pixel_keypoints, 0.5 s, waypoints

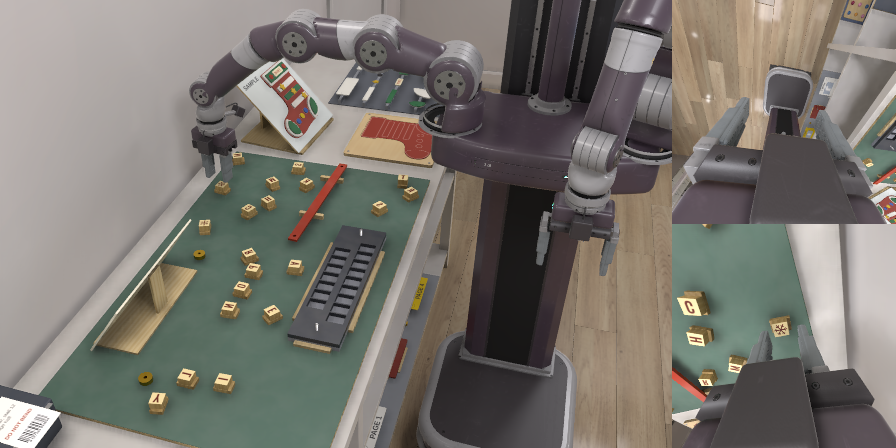R -284 -123 1728, 2 80 60, -90 -25 36, 39. L 410 63 1238, 2 80 60, -95 -16 26, 94. Base. Camera 991, -2 -80 -60

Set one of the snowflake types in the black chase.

R380375507396441507376433507 L746469500700544500767562500
